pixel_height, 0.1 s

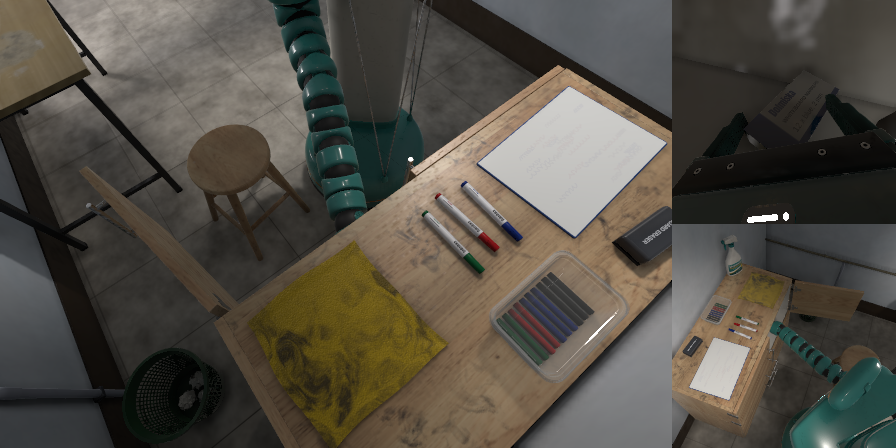R 181 813 83, 63 48 -61, -54 -30 -79, 110. Camera 876, -6 90 43, 100 6 0

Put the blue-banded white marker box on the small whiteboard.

R433346064500500500500
